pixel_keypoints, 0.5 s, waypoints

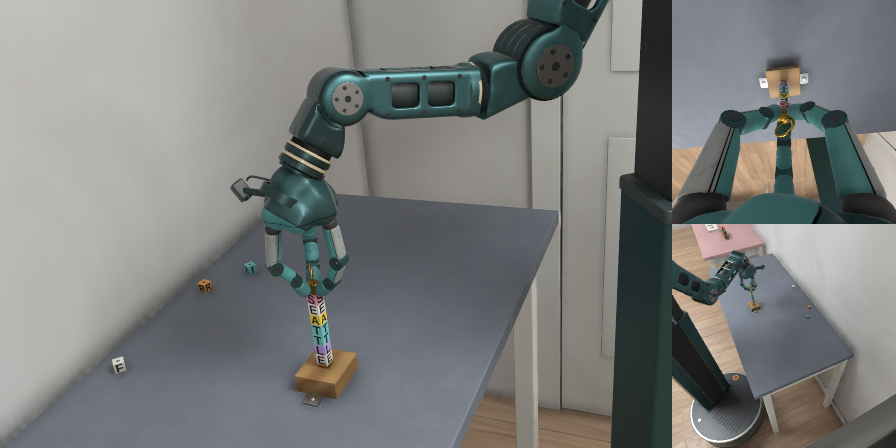R -30 76 983, 12 89 44, 87 -31 38, 9, tips 0 -12 152, 12 7 151, -11 7 152. Camera 644, -12 -89 -43

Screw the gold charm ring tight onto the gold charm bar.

R462457499468589499485579499t500499500i501500500m499500500
